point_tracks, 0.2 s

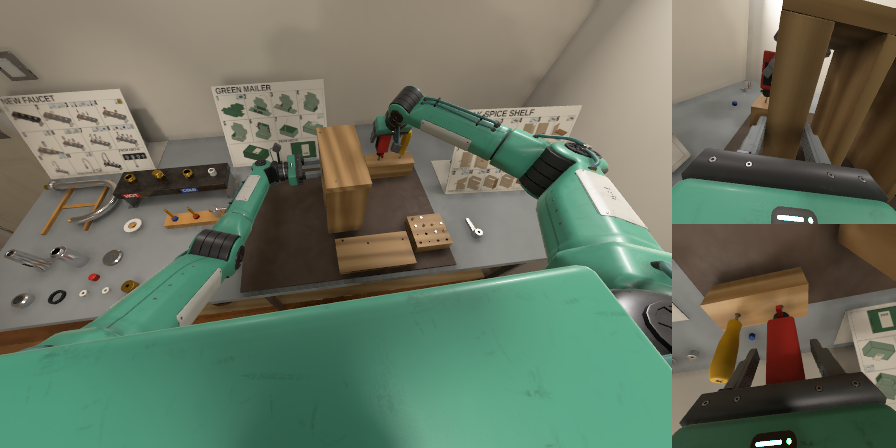R 173 -310 809, -7 3 100, -99 11 -7, 75. L -50 -206 809, 99 -12 7, 14 84 -52, 50. Base. Head -9 58. Camera 707, 0 -52 -85
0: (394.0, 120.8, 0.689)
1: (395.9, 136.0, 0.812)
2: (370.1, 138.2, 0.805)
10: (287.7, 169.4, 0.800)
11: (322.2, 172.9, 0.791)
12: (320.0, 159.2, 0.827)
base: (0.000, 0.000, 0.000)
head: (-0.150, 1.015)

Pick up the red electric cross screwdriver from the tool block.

0: (392.6, 123.2, 0.702)
1: (394.7, 137.6, 0.825)
2: (369.3, 139.8, 0.819)
10: (287.7, 169.5, 0.801)
11: (322.0, 172.0, 0.794)
12: (320.2, 160.4, 0.825)
